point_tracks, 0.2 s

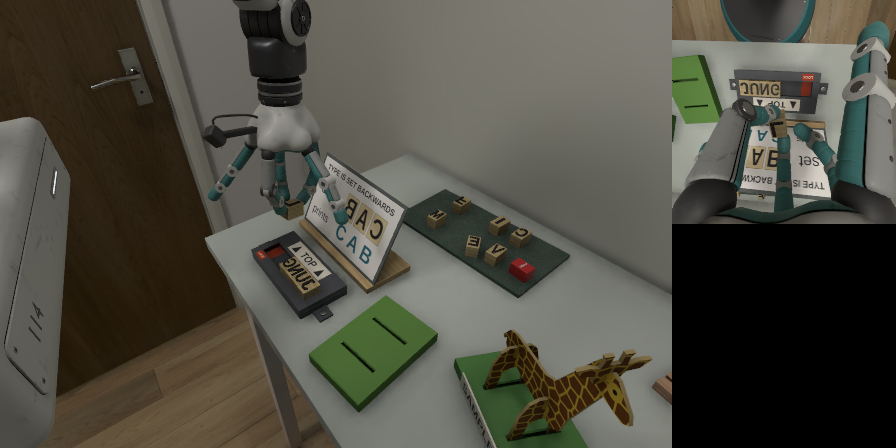R -76 -37 625, -1 87 49, 33 -46 82, 28, tips 0 -21 147, 105 -35 136, 12 17 145, -15 20 147, -99 -32 139. Base. Camera 482, -7 -79 -61
0: (281.2, 121.7, 0.566)
1: (278.9, 205.9, 0.605)
2: (292.3, 192.8, 0.645)
3: (0.000, -0.021, 0.147)
4: (0.105, -0.035, 0.136)
5: (0.012, 0.017, 0.145)
6: (-0.015, 0.020, 0.147)
7: (-0.099, -0.032, 0.139)
base: (0.000, 0.000, 0.000)

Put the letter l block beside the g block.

0: (271.9, 149.5, 0.589)
1: (270.1, 226.5, 0.634)
2: (282.2, 217.7, 0.660)
3: (0.000, -0.017, 0.145)
4: (0.106, -0.034, 0.135)
6: (-0.013, 0.015, 0.145)
7: (-0.100, -0.032, 0.139)
